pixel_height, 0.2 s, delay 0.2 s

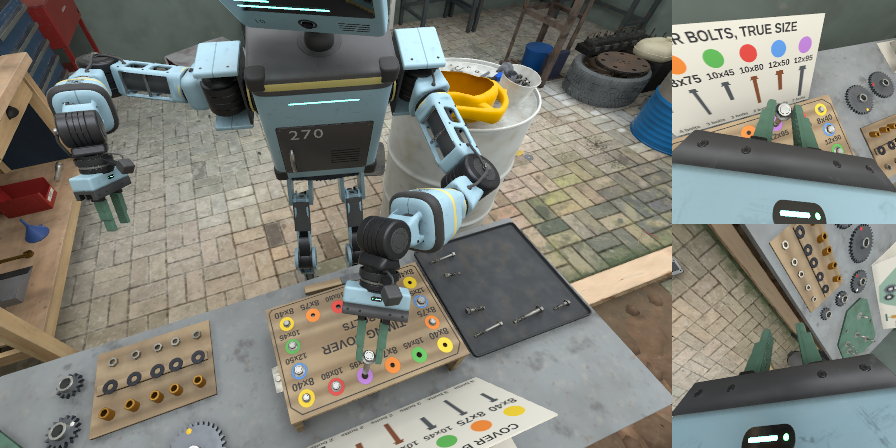R -514 572 494, 5 90 -42, -7 -42 -90, 33. L 45 599 201, -13 70 -71, -99 -2 16, 23. Base. Camera 838, -2 77 64, 100 2 0

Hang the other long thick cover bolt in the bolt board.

R116221267 L368354233498503499477 B500500500
